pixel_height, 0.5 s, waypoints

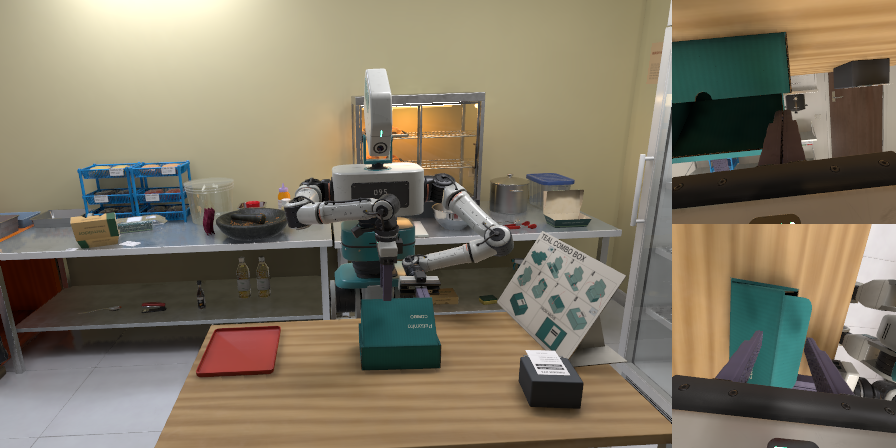R 127 571 1279, 0 99 11, 0 -11 99, 66. L 256 656 1293, 4 20 -98, 100 5 5, 1. Base. Camera 768, -1 27 96, 100 3 0

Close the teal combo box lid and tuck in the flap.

R385302159491501500484 L428312112501500500513 B500500500
